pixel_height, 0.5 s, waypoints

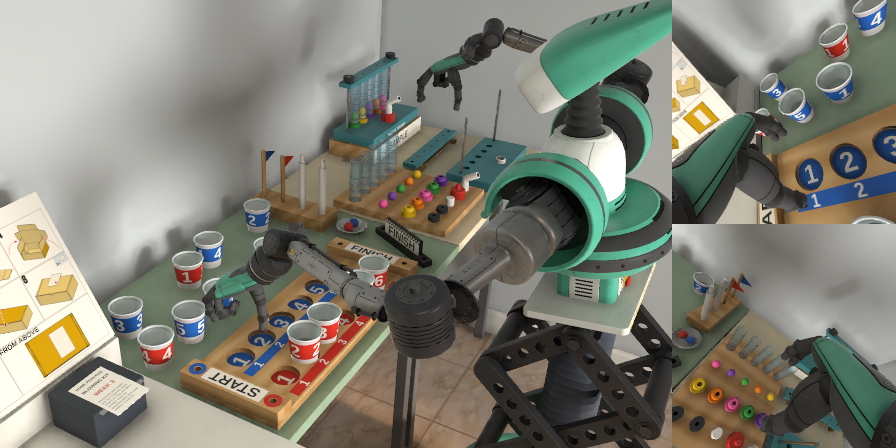R 277 690 1893, -5 100 3, -87 -6 49, 82, tips 15 -1 124, 24 95 125, 6 95 126, -10 41 66, -22 39 60. L -167 890 1219, 0 100 -1, 94 0 -33, 82, tips 15 2 124, 24 -95 125, 6 -95 125, -10 -40 66, -21 -39 59. Base. Camera 998, 1 49 87, 100 -2 0

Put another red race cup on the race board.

R438100308500500500501t500500500i500500501m500500500r500500500l500500500 L153318108501475501501t500501500i500500500r500500500l501500500 B500500500
